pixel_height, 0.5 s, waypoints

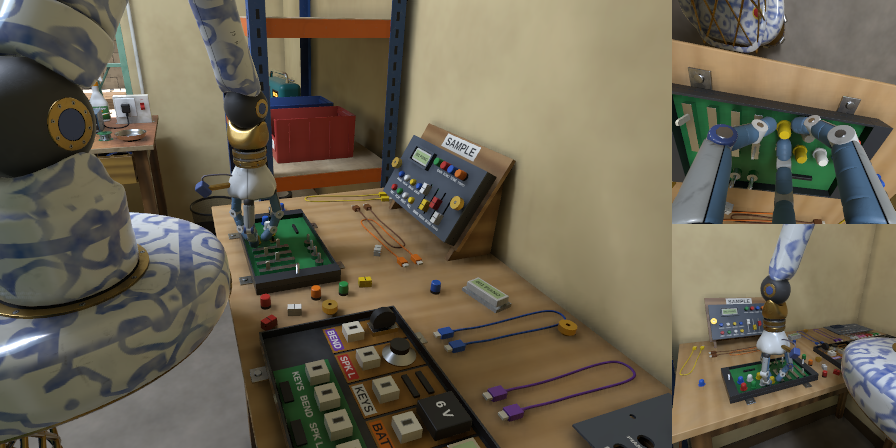R -152 392 758, 0 100 1, 1 -1 100, 20, tips 0 -18 146, 15 9 146, -16 9 147. Base. Camera 426, 1 43 90, 100 -1 0

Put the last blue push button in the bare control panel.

R262208068500500500503t500499500i501501500m498501500 B500500500
